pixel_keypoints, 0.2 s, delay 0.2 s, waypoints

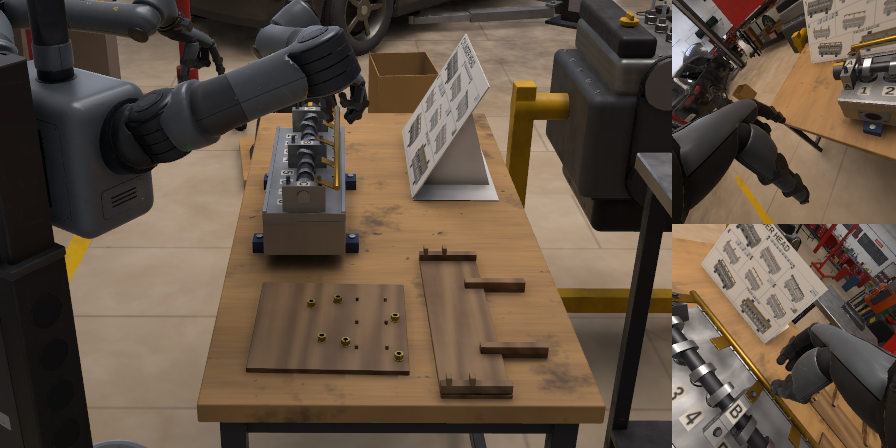R 8 -221 1862, -6 90 43, 95 -8 31, 24, tips 17 26 124, 25 67 125, 6 67 125, -13 40 66. L -304 -327 2058, 0 89 45, -58 36 -73, 70, tips 17 13 122, 29 -105 124, 6 -43 74, -13 -40 66. Base. Camera 865, 0 -89 -45

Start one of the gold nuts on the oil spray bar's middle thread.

R504248498494336499512332498t500500500i500500500m500500500r500500499 L361203500349290499379274501t500499500i500500500m500500500r500500499 B500500500
